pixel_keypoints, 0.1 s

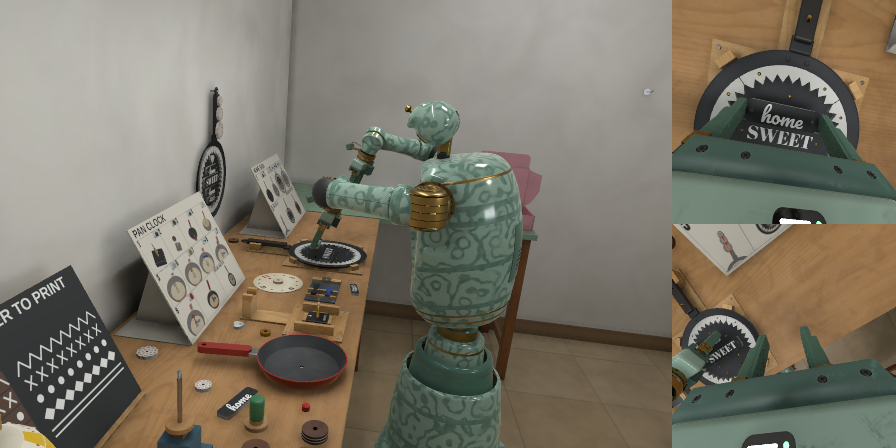R 62 -142 2008, -38 83 40, 45 -21 87, 44. L -70 58 1835, -42 86 28, 12 -25 96, 99. Base. Camera 631, 8 -96 -28

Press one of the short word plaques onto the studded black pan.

R527403500511446500518442500 L494485505482522502478535508
